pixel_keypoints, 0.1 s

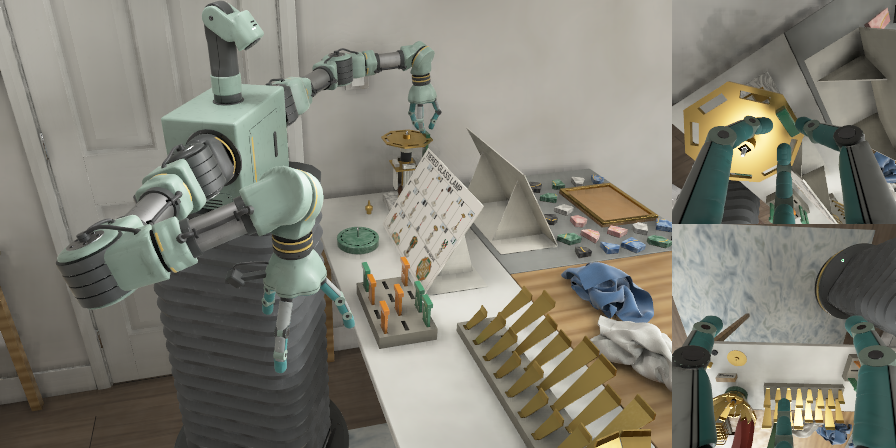R -59 168 927, 3 87 49, 28 -47 83, 142, tips 0 -82 147, 71 41 147, -71 41 147. L 298 -330 1964, 13 87 48, 97 -21 12, 30, tips 0 24 147, 20 -12 147, -20 -11 147. Base. Camera 969, -3 -87 -49

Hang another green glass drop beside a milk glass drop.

R458562500444706500478611500i500500500 L586292482596342483579348482t500500500i500500500m500500500 B500500500
